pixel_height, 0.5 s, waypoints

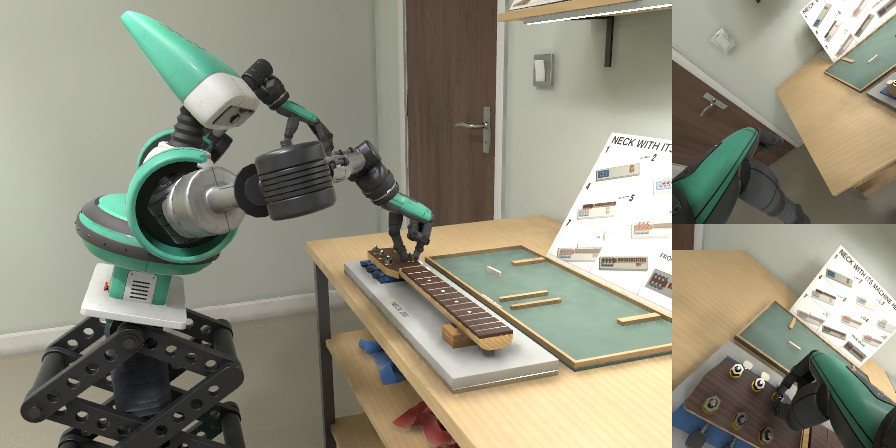R 132 367 1178, -1 100 1, 97 0 24, 3, tips 15 33 124, 17 57 125, 6 45 63, -10 42 56, -22 42 51. L -83 208 1537, 0 100 0, -97 0 -26, 96, tips 15 12 123, 21 -106 124, 4 -106 125, -13 -107 122, -28 -104 102. Base. Camera 432, -1 25 97, 100 5 0

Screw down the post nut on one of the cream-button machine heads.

R411253066499633501498t503515495i501487496r499501500l500500500 L305153224 B500500500
